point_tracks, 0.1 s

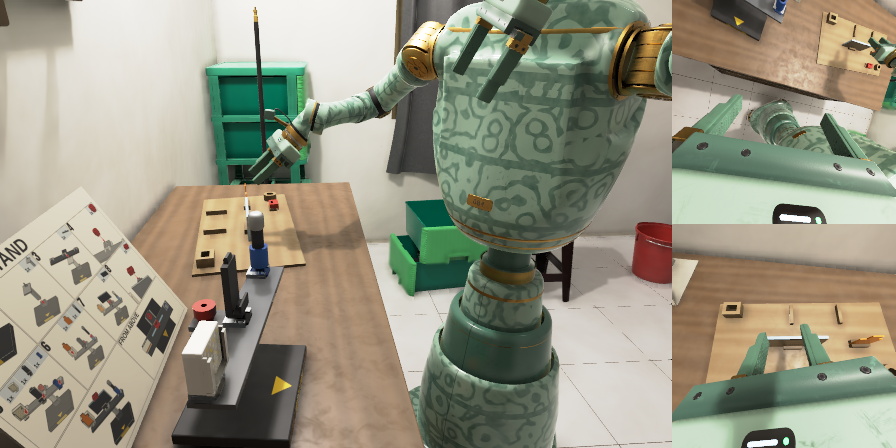R -203 -126 1184, -73 67 14, -33 -52 78, 45. L 201 -214 678, -40 76 51, -8 -58 81, 110. Base. Camera 1302, 0 -92 -39
0: (288.9, 140.9, 1.167)
1: (258.1, 179.4, 1.159)
2: (253.1, 168.2, 1.210)
10: (521.6, -5.8, 0.617)
11: (458.9, 63.8, 0.731)
12: (487.3, 92.9, 0.626)
base: (0.000, 0.000, 0.000)

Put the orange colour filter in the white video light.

0: (285.7, 140.3, 1.227)
1: (257.8, 178.0, 1.220)
2: (254.3, 168.8, 1.275)
10: (521.5, -5.8, 0.617)
11: (458.8, 63.8, 0.731)
12: (487.2, 92.9, 0.626)
